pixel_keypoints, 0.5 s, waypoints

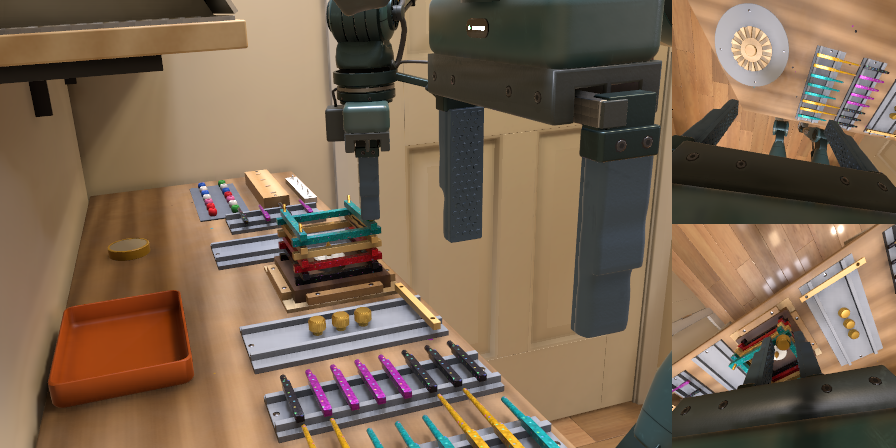R 39 -23 758, 5 95 32, -5 32 -94, 27. L 89 14 319, 5 95 32, -28 -29 91, 110. Base. Camera 322, -6 -95 -32

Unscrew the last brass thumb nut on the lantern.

R529314501552465481514474523 L691154500 B500500500
